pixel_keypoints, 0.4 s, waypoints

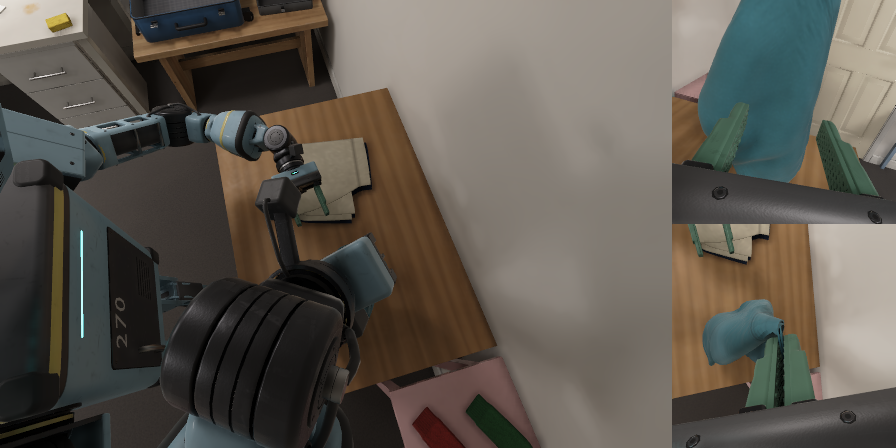R 16 45 363, 27 -12 96, 83 -48 -29, 3. L -57 -20 743, 39 89 -24, -92 37 -13, 59. Base. Camera 1763, 0 -35 -94

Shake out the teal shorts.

R464602410508559432525533421 L456417489
